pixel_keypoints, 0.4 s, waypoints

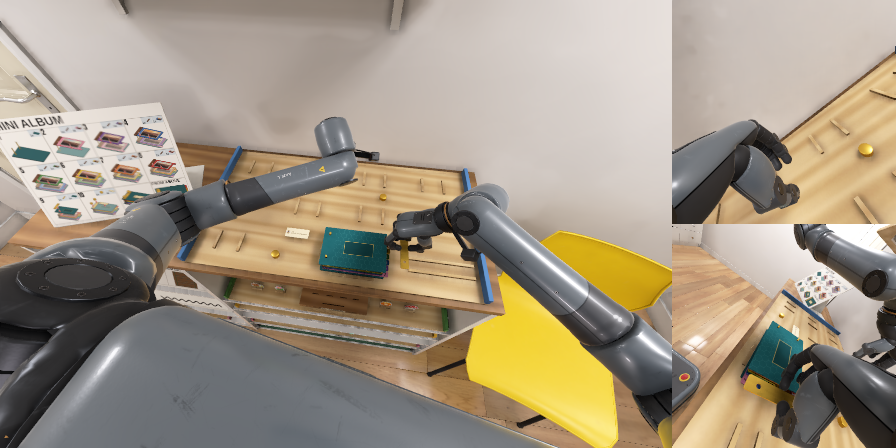R 169 60 637, 0 56 83, -95 -25 17, 6, tips 17 29 108, 25 58 110, 6 45 63, -14 42 56. L 30 -154 740, 1 56 83, -14 82 -55, 29, tips 17 -24 124, 25 -69 125, 6 -70 125, -13 -41 67. Base. Head 19 56. Camera 645, 0 -56 -83

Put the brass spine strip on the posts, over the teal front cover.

R514482522515525520508522518t501509496i499492495m500500500r500500500 L510369500508428504510413497t500499500i500501500m500502500r500500500 E501500
